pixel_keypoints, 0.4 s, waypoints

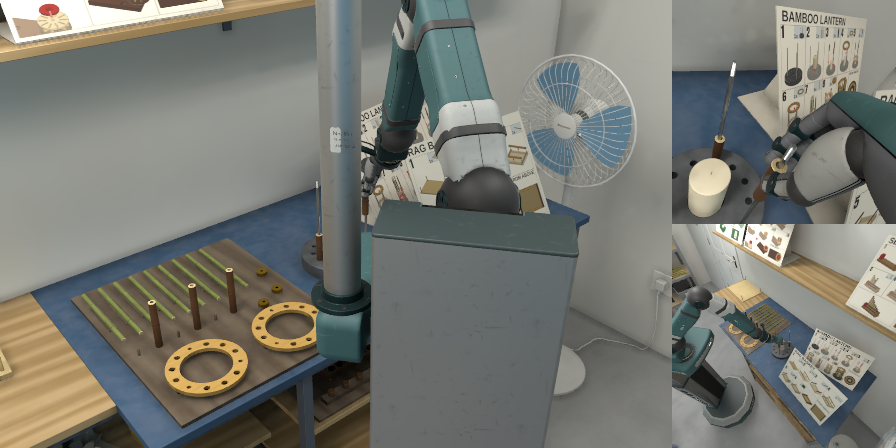R 70 -78 1602, -30 79 53, 21 -48 85, 8, tips 15 36 125, 24 58 126, 6 59 125. Base. Camera 1764, -2 -88 -48

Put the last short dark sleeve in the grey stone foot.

R547426521528490523530485519t501506498i499497499m500497499 B500500500
